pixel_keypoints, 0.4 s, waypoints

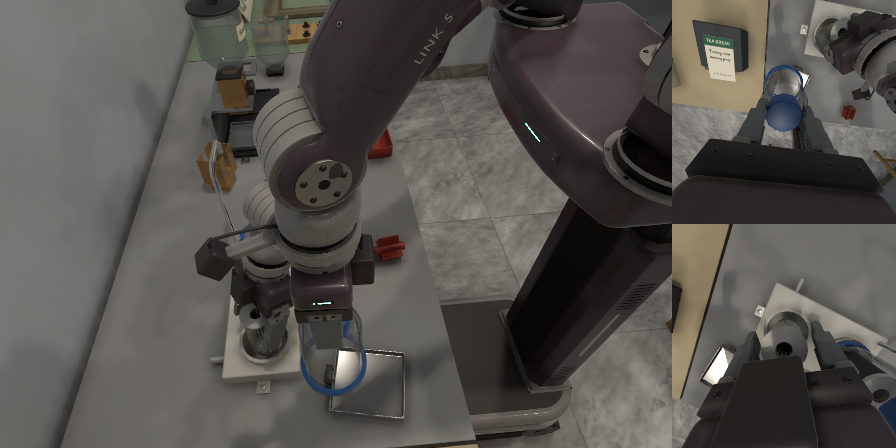R -127 160 671, -21 79 58, -65 -56 52, 74. L -8 97 448, 4 65 76, -4 -75 66, 46. Base. Camera 709, -5 -65 -76

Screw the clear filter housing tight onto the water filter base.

R430557489437669491406612488 L483530499491599492492670507 B500500500
